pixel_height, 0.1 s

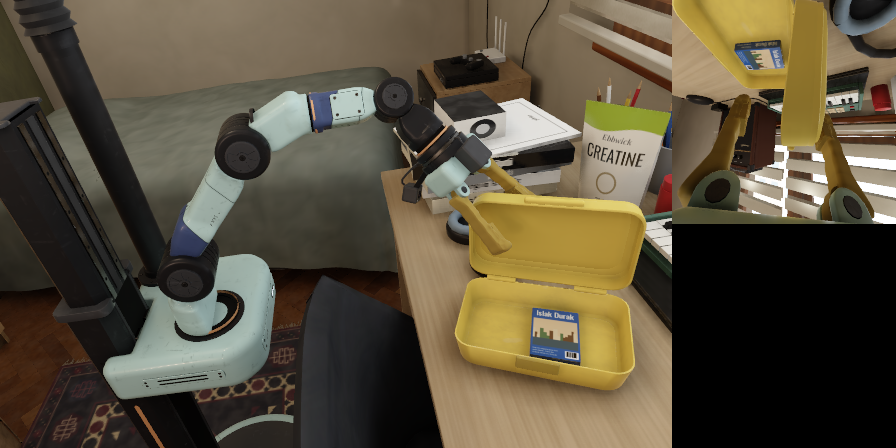R 175 386 532, 61 71 -35, 61 -15 78, 79. Camera 774, -9 55 83, 99 15 0

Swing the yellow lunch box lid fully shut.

R508234389511514493500
